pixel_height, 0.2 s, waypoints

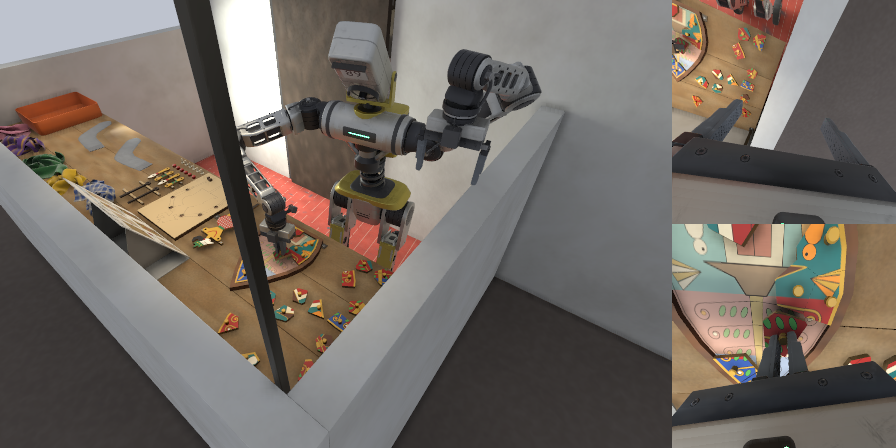R -204 898 888, 0 100 0, 93 0 -37, 11. L 235 421 654, 0 100 0, 87 0 -49, 110. Base. Camera 960, -1 66 75, 100 1 0

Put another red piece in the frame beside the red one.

R280251050500500500489 L446170539 B500500500
